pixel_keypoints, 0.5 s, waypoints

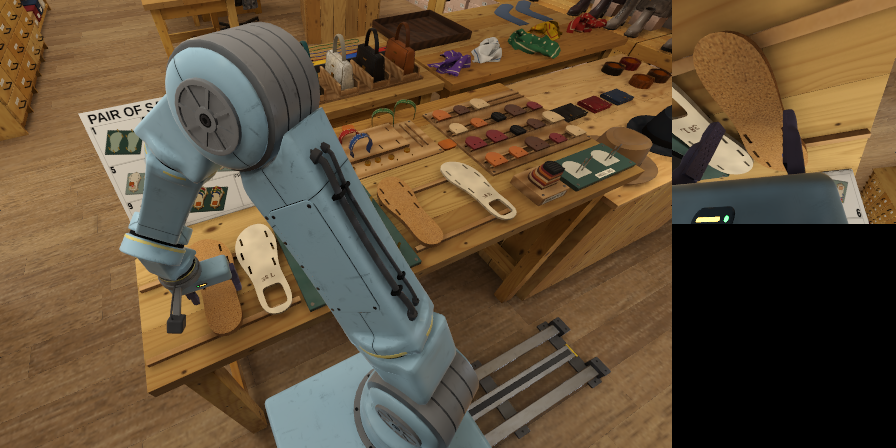R -274 147 642, -1 64 77, -92 30 -26, 72. Base. Camera 625, 0 -64 -77

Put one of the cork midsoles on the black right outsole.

R346570534
